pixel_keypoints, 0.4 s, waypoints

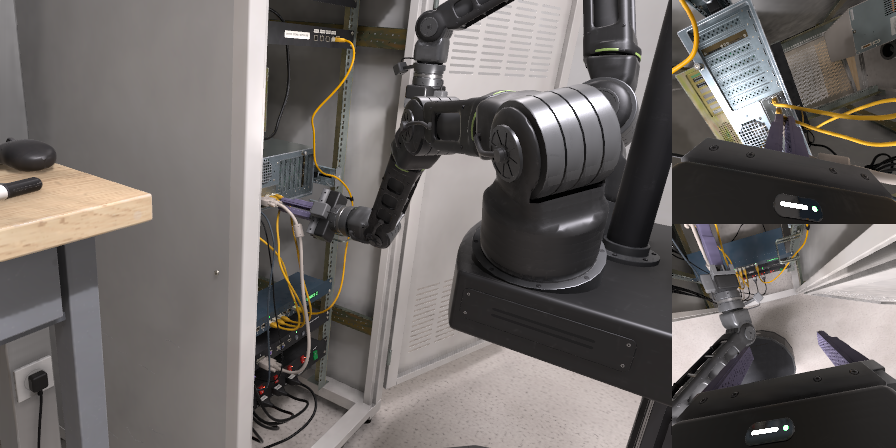R 185 -165 1212, -8 94 32, 54 -23 81, 110. L -121 -45 1291, -84 -21 49, -36 91 -21, 7. Camera 1111, 8 -94 -33

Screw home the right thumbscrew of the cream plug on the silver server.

R588309500568395500592385500 L490485501445480500451460502
